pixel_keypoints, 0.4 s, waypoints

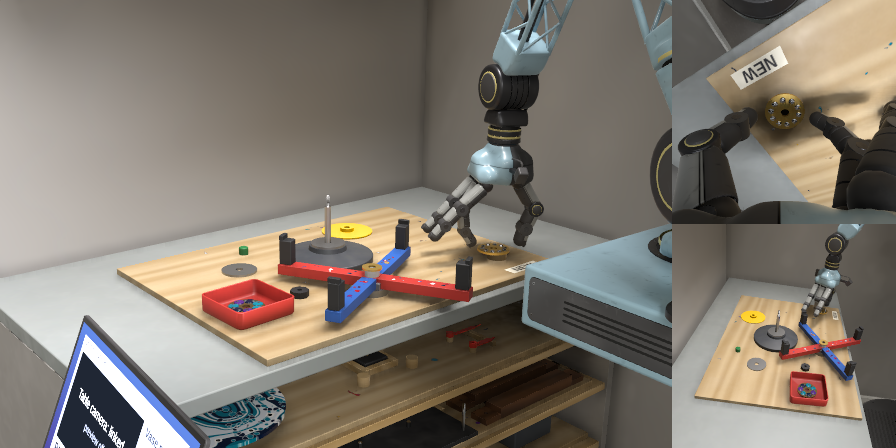R 298 21 1648, -3 96 29, -99 1 -15, 72, tips 0 -49 176, 30 125 157, 0 46 178, -30 122 159. Camera 559, 0 -96 -29

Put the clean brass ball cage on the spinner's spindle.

R661435503675527503636528504t500507500i500501499m500493500r500502498
